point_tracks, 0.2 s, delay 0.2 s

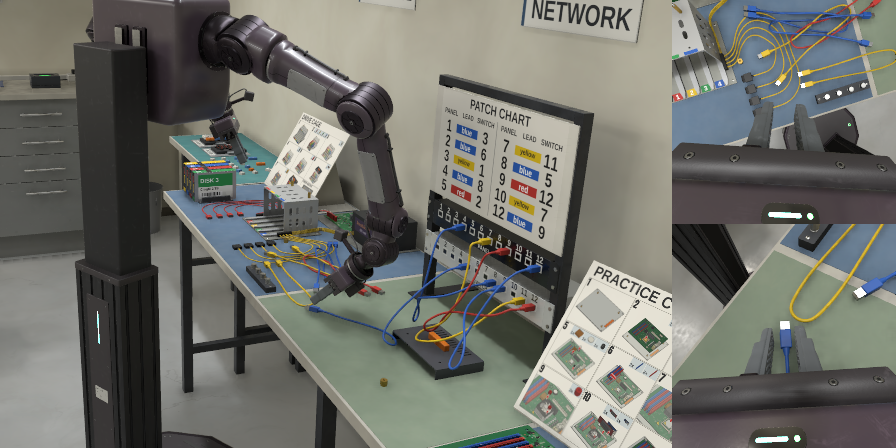R -40 174 1900, -67 54 50, 46 -22 86, 23. L -253 -180 2158, 38 87 31, 4 32 -95, 23. Base. Camera 805, 4 -95 -31
0: (352.7, 270.1, 1.840)
1: (313.8, 298.6, 1.882)
2: (322.4, 293.3, 1.919)
10: (222.4, 116.1, 2.121)
11: (240.9, 158.4, 2.138)
12: (242.0, 154.6, 2.179)
base: (0.000, 0.000, 0.000)

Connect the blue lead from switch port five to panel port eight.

0: (350.6, 279.1, 1.851)
1: (311.9, 307.3, 1.893)
2: (320.6, 302.0, 1.929)
10: (222.3, 116.1, 2.121)
11: (240.8, 158.4, 2.138)
12: (241.9, 154.6, 2.178)
